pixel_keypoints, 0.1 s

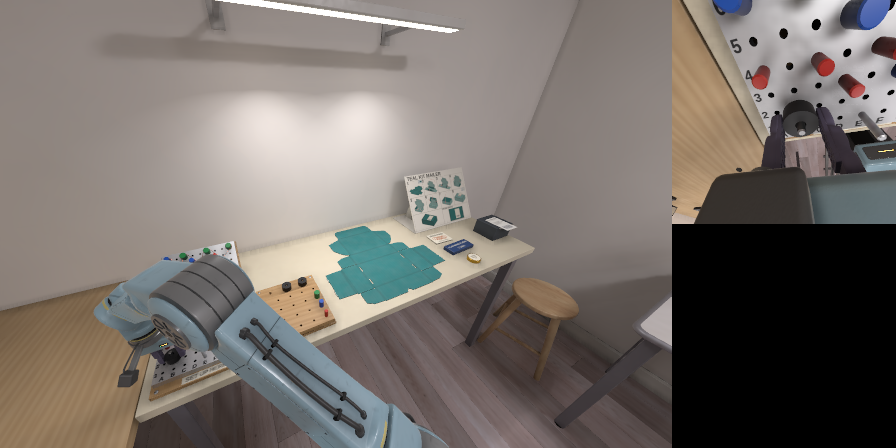R -438 340 571, 0 87 50, 91 -21 36, 33. Camera 610, 0 -87 -50

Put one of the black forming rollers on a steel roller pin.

R309657506325703516334698495
